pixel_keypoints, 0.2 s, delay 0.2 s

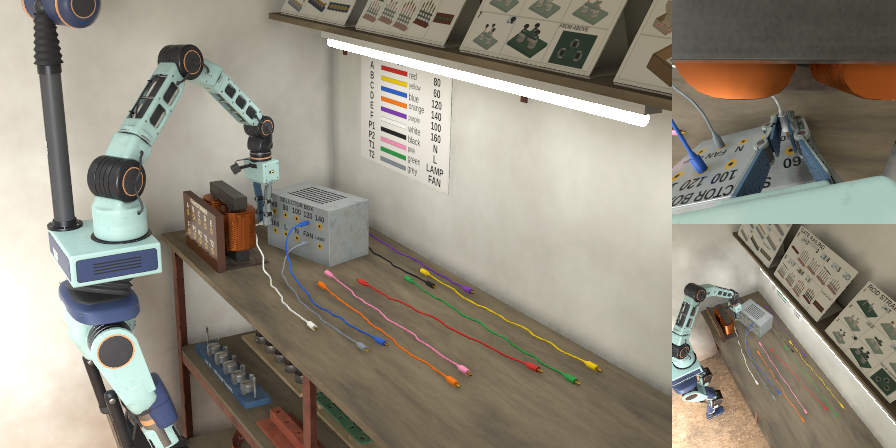R -213 -18 2807, 3 94 33, -68 -22 70, 12. Base. Camera 966, -1 -95 -31

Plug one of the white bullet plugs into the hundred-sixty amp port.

R427448504431506506427504503
